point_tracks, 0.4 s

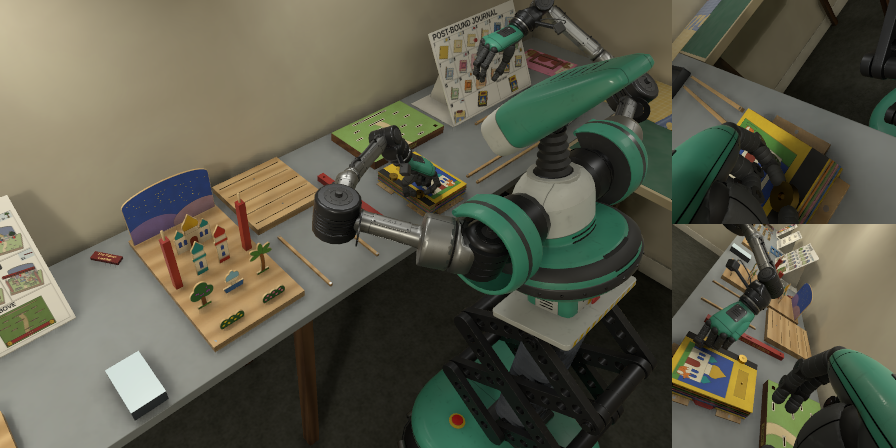R 416 -403 1498, -21 79 58, -86 12 -49, 36, tips 15 22 125, 23 73 125, 6 72 125, -10 40 66, -21 39 59. L 225 -77 1484, 0 72 69, -97 17 -18, 9, tips 18 -30 107, 18 -63 109, 7 -45 63, -10 -42 57, -22 -41 51. Base. Camera 992, 0 -73 -68
0: (504.8, 31.9, 1.429)
1: (495.0, 75.5, 1.512)
2: (480.0, 75.3, 1.485)
3: (0.015, 0.022, 0.125)
4: (0.023, 0.073, 0.125)
5: (0.006, 0.072, 0.125)
6: (-0.010, 0.040, 0.066)
7: (-0.021, 0.039, 0.059)
10: (423.1, 158.7, 1.401)
11: (413.0, 195.3, 1.481)
12: (423.3, 193.6, 1.487)
13: (0.018, -0.030, 0.107)
14: (0.018, -0.063, 0.109)
15: (0.007, -0.045, 0.063)
16: (-0.010, -0.042, 0.057)
17: (-0.022, -0.041, 0.051)
base: (0.000, 0.000, 0.000)

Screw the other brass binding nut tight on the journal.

0: (504.7, 31.9, 1.430)
1: (494.9, 75.5, 1.512)
2: (479.9, 75.3, 1.485)
3: (0.015, 0.021, 0.125)
4: (0.024, 0.073, 0.125)
5: (0.006, 0.073, 0.126)
6: (-0.010, 0.041, 0.066)
10: (423.6, 159.0, 1.401)
11: (415.7, 193.4, 1.488)
12: (422.1, 196.3, 1.479)
13: (0.018, -0.034, 0.104)
14: (0.020, -0.055, 0.104)
16: (-0.011, -0.042, 0.056)
17: (-0.021, -0.041, 0.052)
